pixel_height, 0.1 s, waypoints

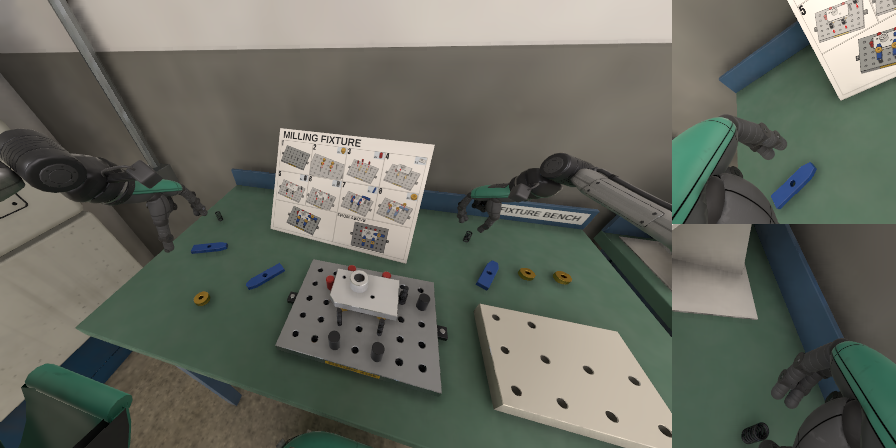R 363 406 465, 0 100 -2, -51 1 86, 35, tips 15 22 124, 23 72 125, 7 72 125, -10 40 66, -21 39 59. L -323 303 351, 1 100 0, -9 0 -100, 95, tips 15 8 124, 23 -102 125, 6 -102 126, -10 -40 66, -22 -40 59. Base. Head 15 35. Camera 474, -2 65 76, 100 2 0

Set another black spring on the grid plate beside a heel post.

R471224058501500499500t500500500i501500500m500500500r500500499l500500500 L184226171500501500501t500499501i501500500m500500500r500500500l500500500 B500500500 E499500
